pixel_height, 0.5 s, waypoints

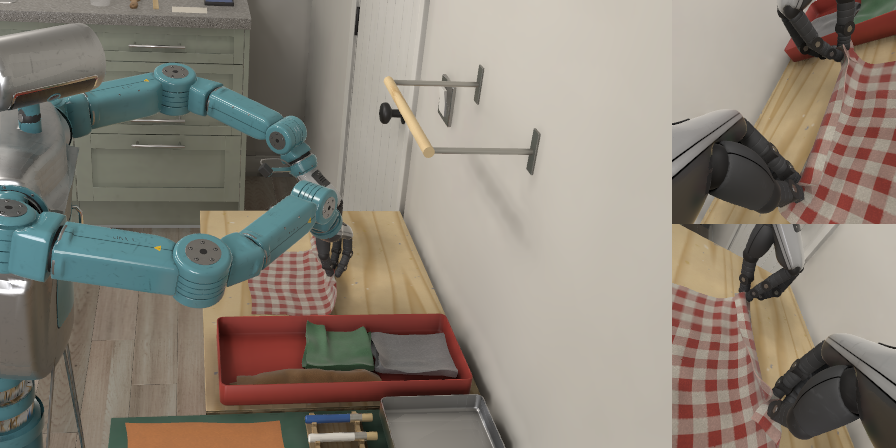R 61 937 1601, 0 100 0, 56 0 83, 0, tips 16 45 122, 21 57 126, 4 55 125. L 38 948 1779, 0 100 0, -90 0 43, 0, tips 14 -38 125, 19 -50 125, 5 -50 126. Base. Camera 1019, 3 46 89, 100 -8 0

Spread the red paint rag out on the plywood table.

R310270080500501500500t502512495i499487495m500494497 L304231070500503500500t503476491i500516493m500506497 B500500500
